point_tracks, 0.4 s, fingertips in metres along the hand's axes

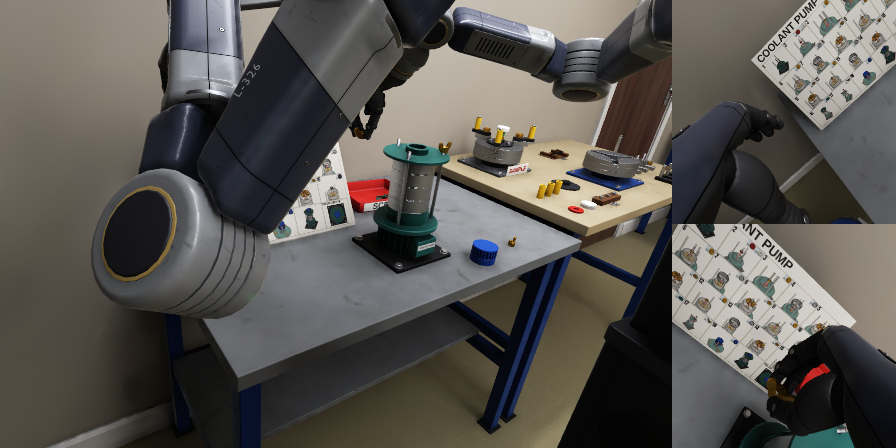R 53 -186 855, -9 90 43, -65 -38 66, 8, tips 16 34 124, 24 58 125, 6 57 125, -10 42 56, -22 42 51. L -175 -130 592, -8 90 44, 41 43 -81, 96, tips 15 12 123, 21 -106 124, 4 -106 125, -13 -107 122, -28 -104 102. Base. Camera 491, 8 -90 -43
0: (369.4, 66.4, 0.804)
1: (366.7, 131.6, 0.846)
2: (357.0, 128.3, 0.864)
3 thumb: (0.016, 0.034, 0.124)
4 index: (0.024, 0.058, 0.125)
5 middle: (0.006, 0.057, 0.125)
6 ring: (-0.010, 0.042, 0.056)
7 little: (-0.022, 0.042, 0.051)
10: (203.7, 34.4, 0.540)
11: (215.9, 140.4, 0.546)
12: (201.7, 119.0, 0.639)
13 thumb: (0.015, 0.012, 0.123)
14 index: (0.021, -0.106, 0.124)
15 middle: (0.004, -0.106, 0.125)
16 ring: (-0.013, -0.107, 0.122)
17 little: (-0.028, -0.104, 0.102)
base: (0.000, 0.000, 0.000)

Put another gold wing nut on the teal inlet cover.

0: (398.0, 65.2, 0.873)
1: (392.9, 125.1, 0.918)
2: (386.2, 123.0, 0.931)
3 thumb: (0.017, 0.049, 0.119)
4 index: (0.022, 0.049, 0.122)
5 middle: (0.005, 0.049, 0.121)
10: (204.0, 34.5, 0.540)
11: (216.3, 140.5, 0.545)
12: (202.0, 119.1, 0.639)
